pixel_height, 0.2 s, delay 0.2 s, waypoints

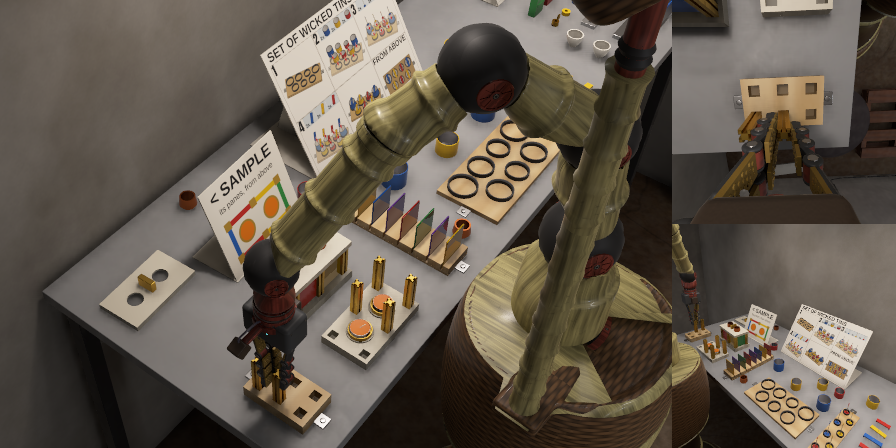R -63 1300 853, 1 100 0, 80 -1 -60, 15. Base. Camera 1398, 2 74 68, 100 -2 0

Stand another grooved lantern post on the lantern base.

R278360137500499500492 B500501500
